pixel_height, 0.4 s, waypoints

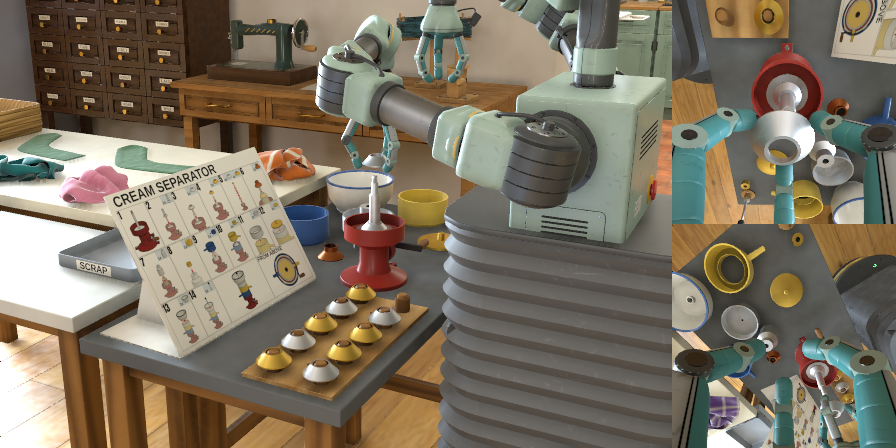R 225 294 1904, 0 100 0, -1 0 -100, 39, tips 0 -28 146, 24 14 146, -24 14 146. L 78 429 1683, 0 100 -1, -100 0 -3, 56, tips 0 35 147, 32 -18 147, -31 -18 146. Base. Camera 675, 0 32 95, 100 0 0

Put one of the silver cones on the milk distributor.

R439074382500500500501t500500500i501500500m500500500 L373186192501500500485t500499500i497502499m503500499 B500500500
